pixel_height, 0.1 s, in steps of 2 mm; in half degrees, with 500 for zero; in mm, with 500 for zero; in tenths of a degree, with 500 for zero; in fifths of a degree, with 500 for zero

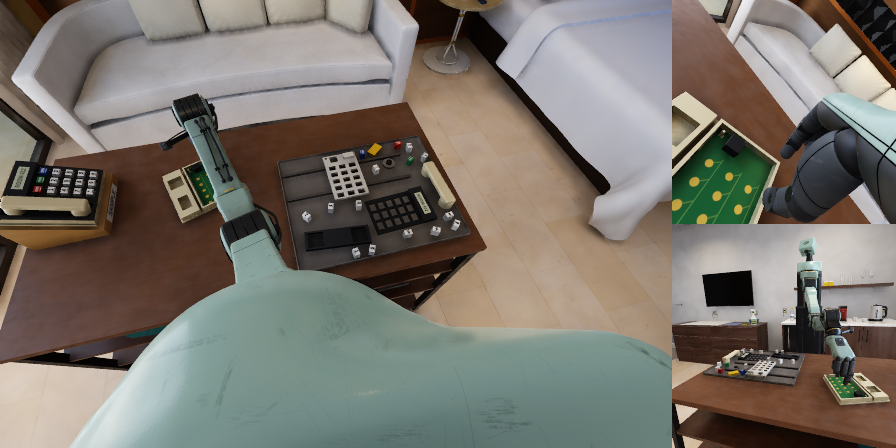R -404 679 650, 4 100 4, -56 -1 83, 25, tips 19 25 149, 19 87 150, 8 52 90, -13 48 80. Base. Head -20 60. Camera 1567, 0 87 49, 100 0 0

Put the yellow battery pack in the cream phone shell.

R228149444501496498501t500500500i500500500m500500500r500500500
